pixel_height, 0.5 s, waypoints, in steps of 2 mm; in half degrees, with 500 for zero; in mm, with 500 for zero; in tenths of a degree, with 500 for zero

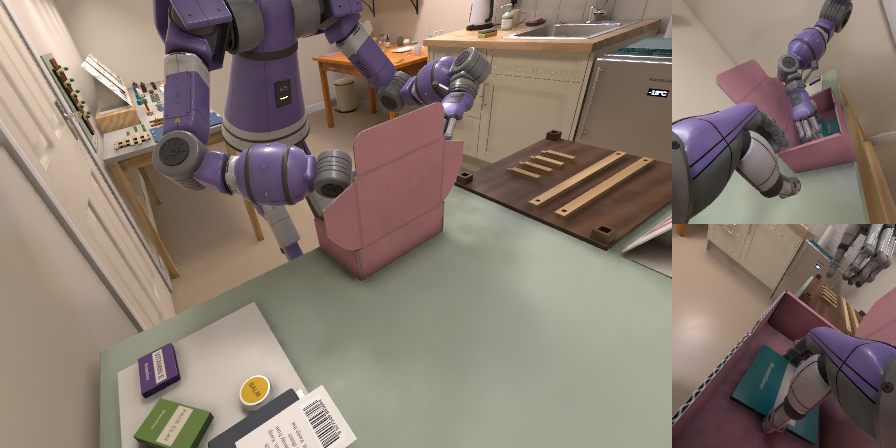R 36 463 634, 1 100 0, 82 -1 57, 85, tips 15 -1 125, 21 98 126, 4 99 126, -12 99 122. L 196 339 753, -19 94 -28, 53 34 78, 46, tips 15 -16 124, 21 -77 125, 4 -77 125, -13 -78 121. Base. Camera 1261, -8 56 83, 99 14 0

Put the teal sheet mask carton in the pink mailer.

R379232398500500501508t500496499i500504499m500505500r500505500 L438151461500500500499t500499500m500500500 B500500500
